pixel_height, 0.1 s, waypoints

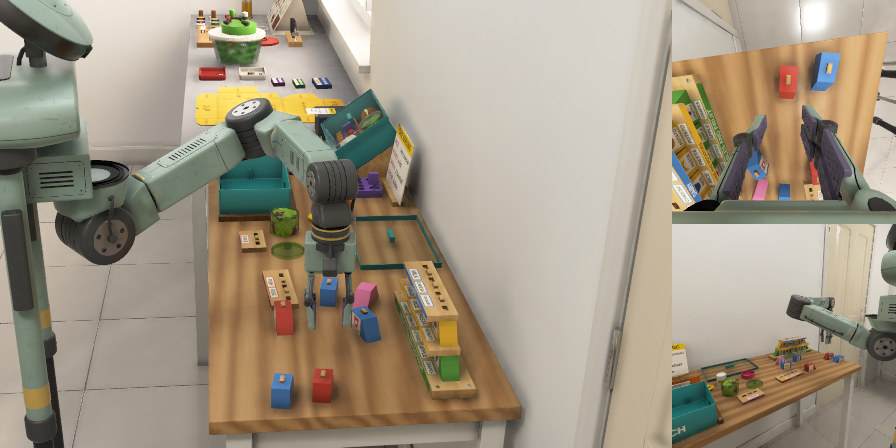R 9 792 1425, 1 100 0, -100 1 0, 44. Base. Camera 926, 1 40 92, 100 -3 0

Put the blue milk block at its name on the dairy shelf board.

R294336113499497501500 B500499500
